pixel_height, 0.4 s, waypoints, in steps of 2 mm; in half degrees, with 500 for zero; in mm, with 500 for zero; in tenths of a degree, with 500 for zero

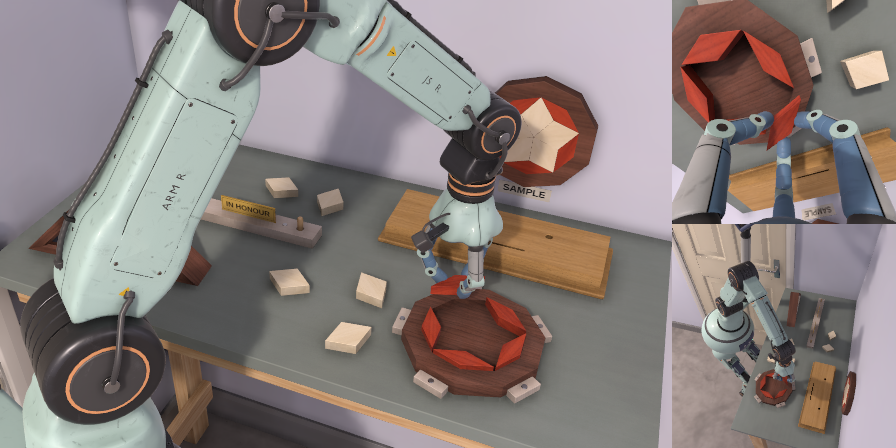R 177 673 786, 0 100 2, -24 -1 97, 27, tips 0 -22 146, 18 11 146, -19 11 146. Base. Camera 1621, 1 59 80, 100 -1 0

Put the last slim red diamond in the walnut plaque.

R459288467499500501485t500507497i498495499m501496499 B500500500
